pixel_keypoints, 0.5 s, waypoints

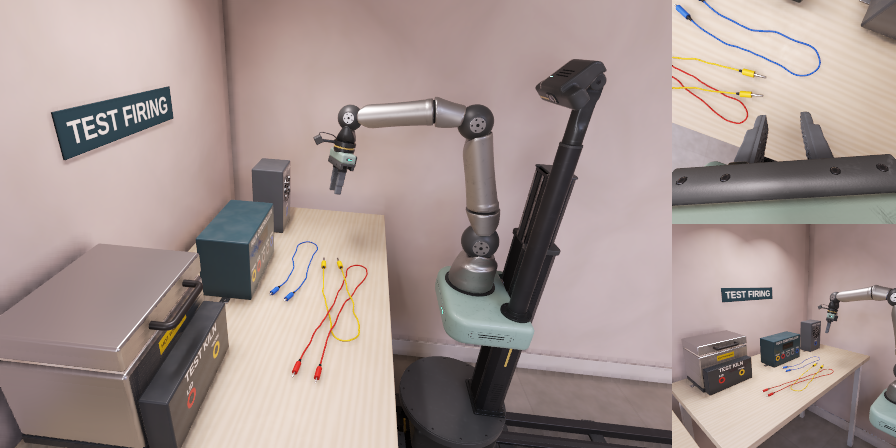R -1 -114 1220, -20 93 32, -34 -37 86, 35. Base. Camera 658, 6 -90 -44

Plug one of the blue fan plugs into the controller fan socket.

R479452428475515416463506409
